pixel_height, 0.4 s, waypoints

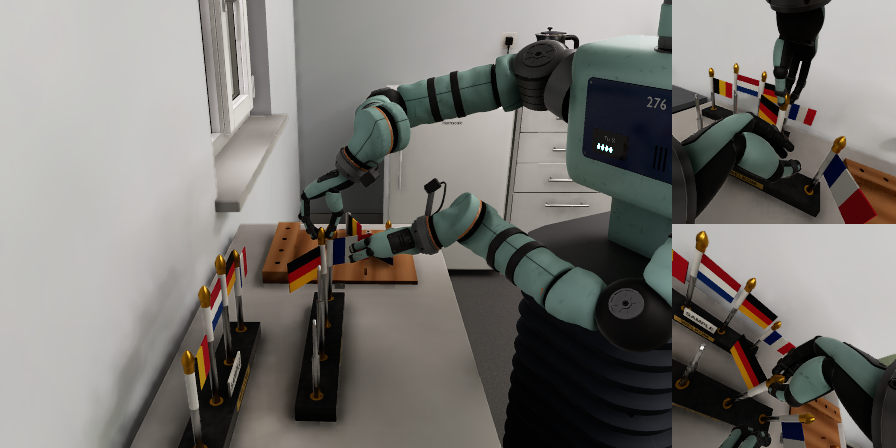R -29 386 895, 0 100 0, -96 0 28, 9, tips 12 28 104, 20 50 105, 5 50 104. L 39 436 928, -49 53 69, 82 0 58, 13, tips 13 -27 104, 18 -52 106, 4 -52 105. Base. Camera 589, 0 38 92, 100 1 0

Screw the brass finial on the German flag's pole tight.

R320231203501512500506t500497500i500503500m500503500 L360249153500500500501t500500500i500500500m500500500 B500500500
